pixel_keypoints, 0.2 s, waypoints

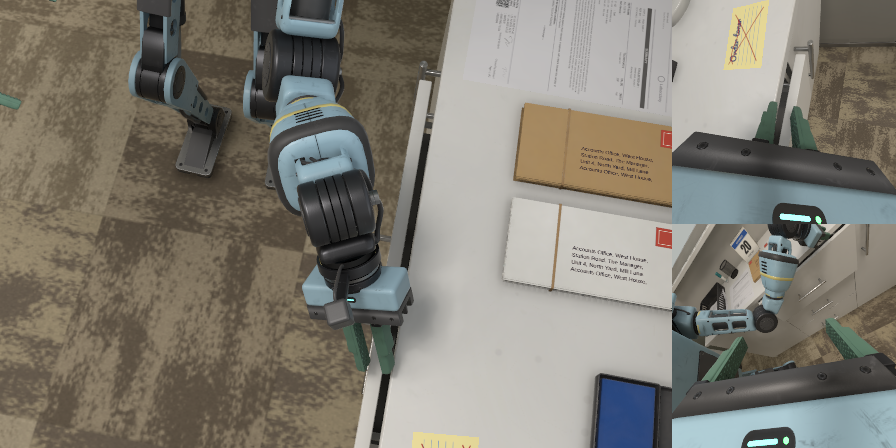R -330 -188 845, 84 28 47, -35 93 7, 110. L 45 160 932, 22 85 48, -90 -2 44, 20. Camera 945, 0 -36 -93

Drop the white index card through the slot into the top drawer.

L511564489505685498562694482
